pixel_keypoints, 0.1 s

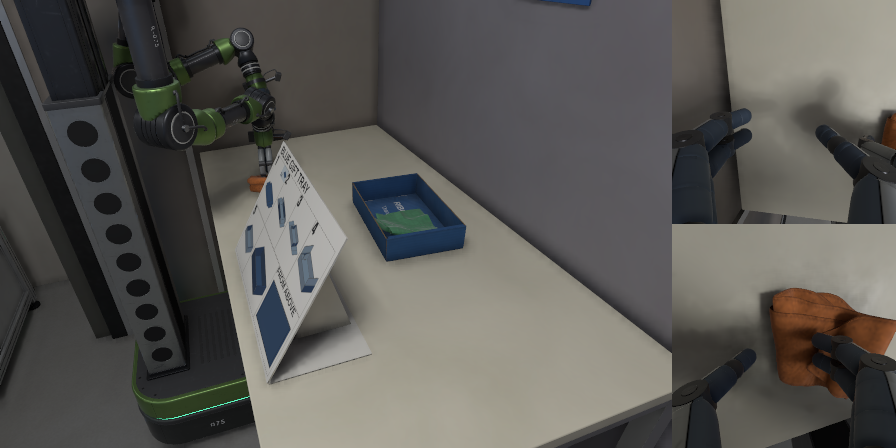R -217 -166 1392, 5 91 41, 12 40 -91, 57, tips 0 -38 145, 12 37 147, -12 37 146. L -221 -371 1475, 27 64 72, 17 70 -69, 66, tips 0 42 146, 12 -41 146, -12 -41 147. Base. Camera 625, -4 -85 -53

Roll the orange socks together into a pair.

R427366501432417501431428501t500500500i500500500m500500500 L420289500435346498433324502t500500500i500500500m500500500 B500500500
